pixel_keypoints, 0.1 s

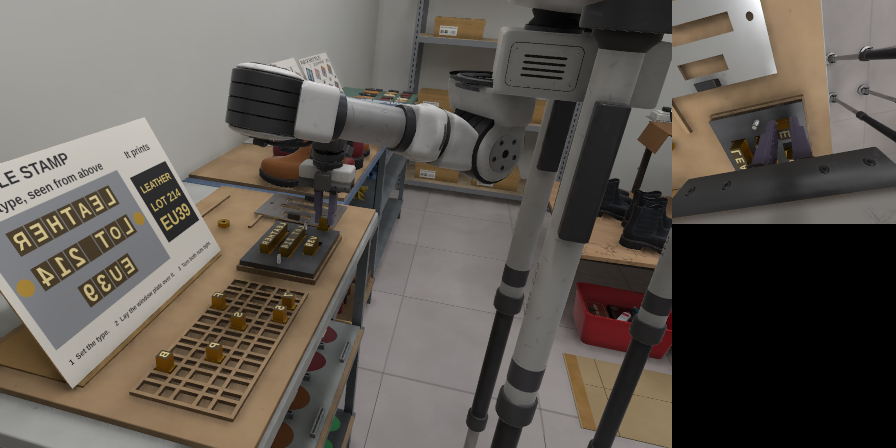R -25 -14 1067, -6 91 41, 97 16 -21, 17. Base. Camera 502, 6 -91 -42

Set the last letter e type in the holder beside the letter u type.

R490403483483481482491484486 B500500500
